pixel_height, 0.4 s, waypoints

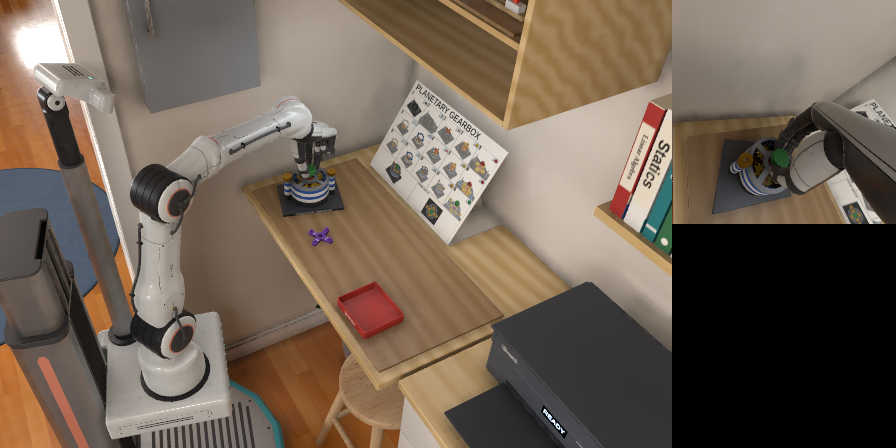R -67 1123 1502, 5 100 1, 32 -3 95, 29, tips 21 40 176, 34 90 178, 9 90 178, -14 61 79, -31 59 72. Base. Camera 1245, 1 67 75, 100 -1 0

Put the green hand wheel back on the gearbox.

R308169113500500500485t501511497i500497499m500495498r500500500l501500500 B500500500
